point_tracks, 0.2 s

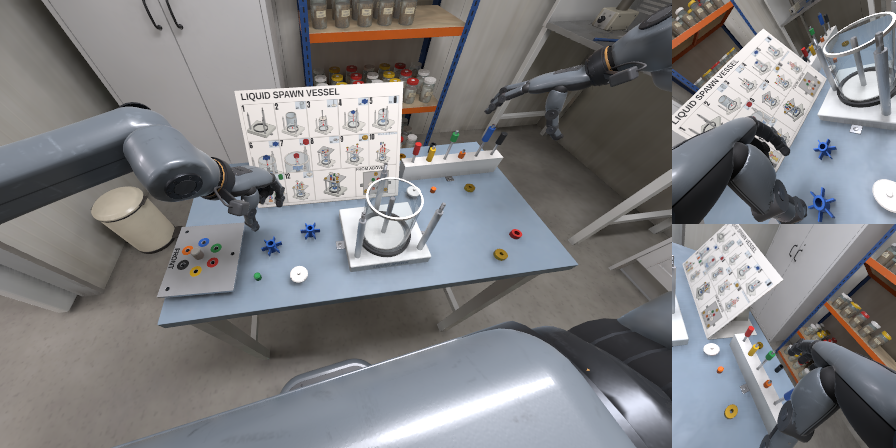R 443 -239 566, -1 60 80, -64 -62 46, 96, tips 17 -31 110, 31 124 111, 6 125 112, -20 124 109. L -149 -28 507, 0 59 81, -42 73 -53, 40, tips 17 -5 123, 27 -80 125, 6 -44 75, -13 -40 66. Base. Head -15 54. Camera 533, 0 -59 -81
0: (557.5, 67.1, 0.470)
1: (544.5, 134.3, 0.540)
2: (496.4, 113.5, 0.593)
3: (0.017, -0.031, 0.110)
4: (0.031, 0.124, 0.111)
5: (0.006, 0.125, 0.112)
6: (-0.020, 0.124, 0.109)
10: (248.8, 165.8, 0.410)
11: (257.1, 219.9, 0.491)
12: (273.4, 200.2, 0.523)
13: (0.017, -0.005, 0.123)
14: (0.027, -0.080, 0.125)
15: (0.006, -0.044, 0.075)
16: (-0.013, -0.040, 0.066)
base: (0.000, 0.000, 0.000)
head: (-0.261, 0.936)

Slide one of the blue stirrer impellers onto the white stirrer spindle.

3: (0.017, -0.030, 0.111)
5: (0.006, 0.126, 0.112)
10: (249.5, 185.3, 0.441)
11: (258.5, 231.5, 0.525)
12: (271.4, 215.3, 0.552)
13: (0.017, -0.012, 0.124)
14: (0.026, -0.075, 0.125)
16: (-0.013, -0.041, 0.066)
